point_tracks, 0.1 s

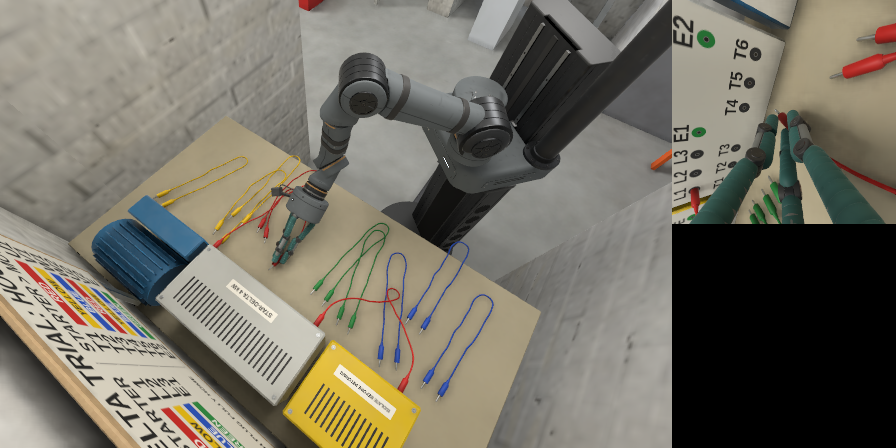R -158 91 837, -49 84 21, -54 -49 69, 16. Base. Camera 831, 3 -45 -90
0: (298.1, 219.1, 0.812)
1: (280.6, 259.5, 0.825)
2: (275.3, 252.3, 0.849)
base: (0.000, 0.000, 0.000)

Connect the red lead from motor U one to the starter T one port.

0: (298.8, 214.4, 0.797)
1: (279.8, 254.1, 0.815)
2: (276.7, 250.0, 0.829)
